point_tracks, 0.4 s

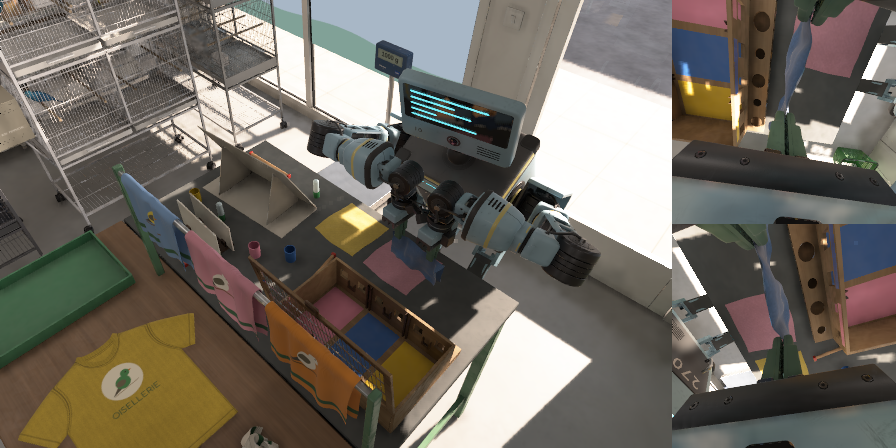R 183 26 1377, 2 69 72, -75 48 -45, 3. L 261 87 1315, -3 71 70, 74 -45 49, 2. Base. Camera 1242, 0 -70 -72
0: (402.4, 201.7, 1.291)
1: (401.6, 230.2, 1.382)
2: (396.2, 234.1, 1.372)
10: (438.3, 223.4, 1.232)
11: (433.2, 252.8, 1.321)
12: (427.9, 256.7, 1.310)
base: (0.000, 0.000, 0.000)

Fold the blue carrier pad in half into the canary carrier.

0: (396.7, 204.3, 1.284)
1: (398.7, 232.5, 1.375)
2: (391.3, 236.1, 1.367)
10: (430.0, 228.6, 1.219)
11: (423.4, 259.8, 1.304)
12: (417.7, 262.2, 1.296)
